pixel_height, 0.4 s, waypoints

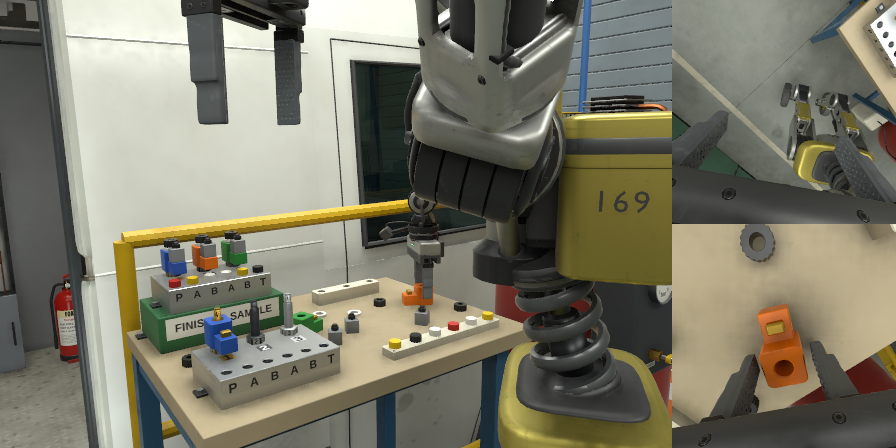R 193 359 1169, 0 100 0, -12 1 99, 53. L -66 -21 442, 0 100 0, 37 0 93, 110. Base. Camera 391, 0 17 99, 100 2 0

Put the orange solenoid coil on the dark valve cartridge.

R422289030501499501500 L255109412 B500500500
